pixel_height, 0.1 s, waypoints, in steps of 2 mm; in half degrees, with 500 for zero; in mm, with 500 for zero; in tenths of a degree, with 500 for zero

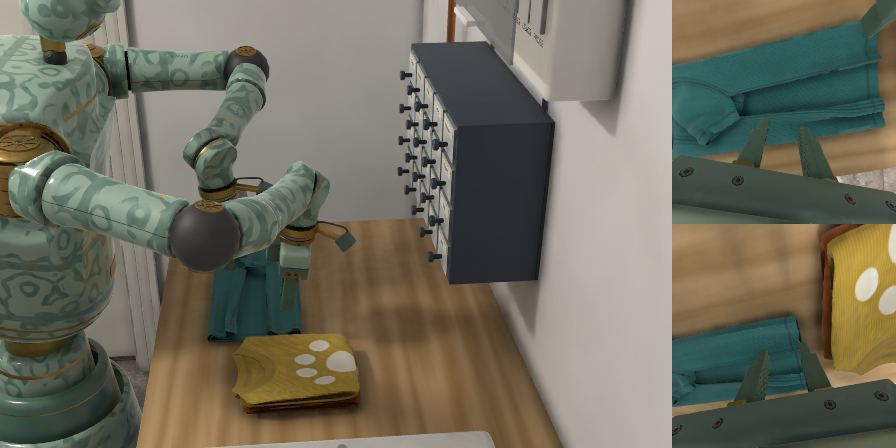R -91 808 1301, -15 99 4, 6 5 -100, 36. L -193 799 1422, 14 99 2, -36 7 -93, 36. Base. Camera 1631, 0 46 89, 100 1 0

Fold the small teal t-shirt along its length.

R292290411500500499500 L234257416500501500500 B491481499
